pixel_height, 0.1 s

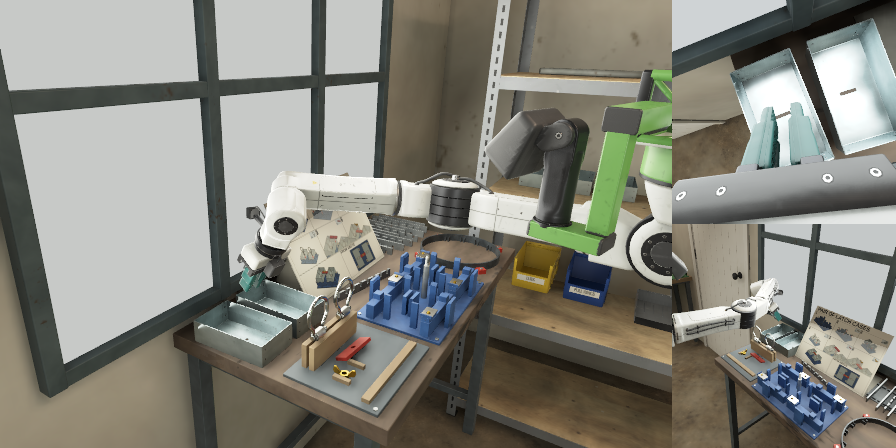R -175 483 946, -40 84 37, 67 -1 74, 16. Base. Camera 630, 1 34 94, 100 -2 0

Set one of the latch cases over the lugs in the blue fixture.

R238298115499489500500 B500500500
